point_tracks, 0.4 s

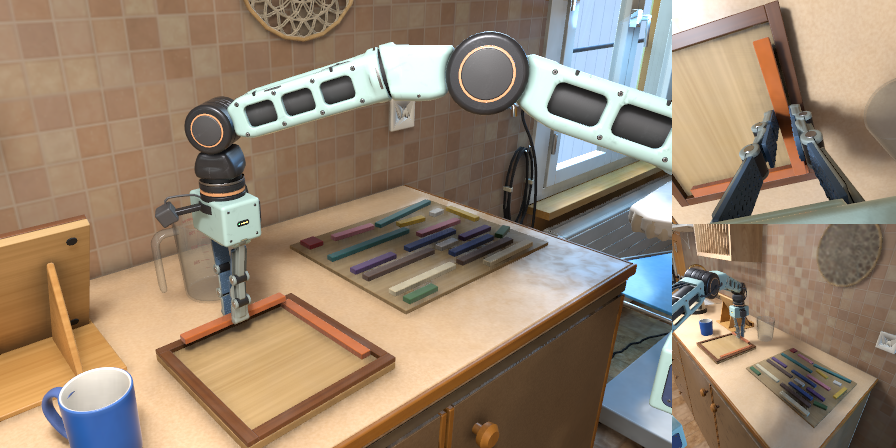R -156 125 878, 2 92 39, -65 -29 70, 17. Base. Camera 513, -1 -92 -39
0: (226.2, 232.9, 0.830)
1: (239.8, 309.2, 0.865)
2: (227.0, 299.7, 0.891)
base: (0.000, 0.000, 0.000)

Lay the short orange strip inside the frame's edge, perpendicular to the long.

0: (227.7, 241.4, 0.836)
1: (239.8, 316.5, 0.872)
2: (228.7, 308.1, 0.894)
